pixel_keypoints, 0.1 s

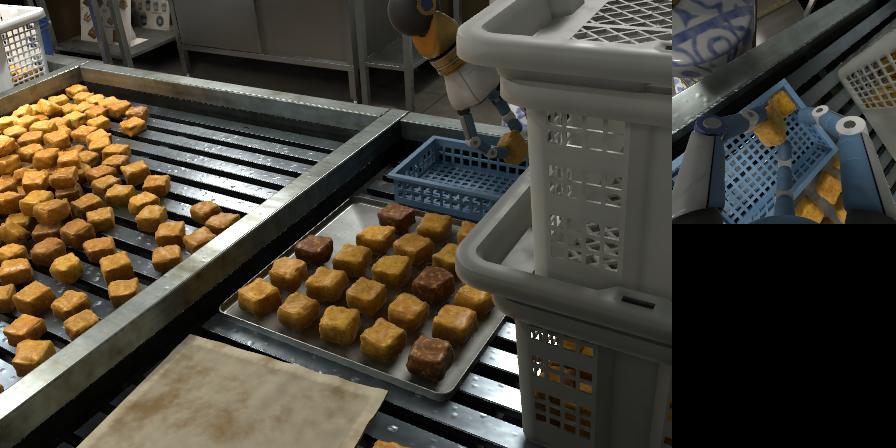R 276 -136 1126, 66 67 34, -14 55 -82, 43, tips 0 -30 146, 23 13 146, -27 17 146. Base. Camera 590, -10 -85 -51

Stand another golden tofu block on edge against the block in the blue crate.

R646288487680366496683391509t500502499i500500500m502498499 B500500500
